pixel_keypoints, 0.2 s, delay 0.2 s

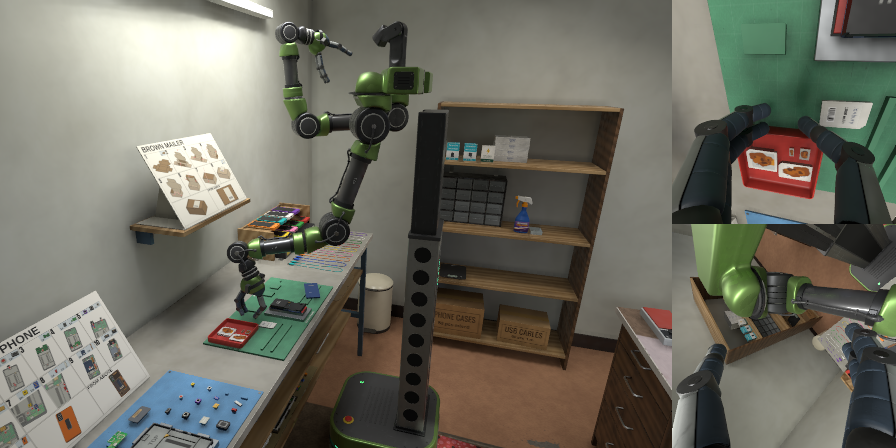R 5 -633 1698, 65 61 46, -63 77 -11, 126, tips 0 -75 146, 12 74 147, -12 74 147. L -313 321 1538, -17 91 37, 92 28 -28, 30, tips 0 24 146, 12 -23 147, -12 -24 147. Base. Camera 1694, 2 -95 -31

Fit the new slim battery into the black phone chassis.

R480228500512244500489283500 L421589494421634495420630496t500479492i500518494m500517495
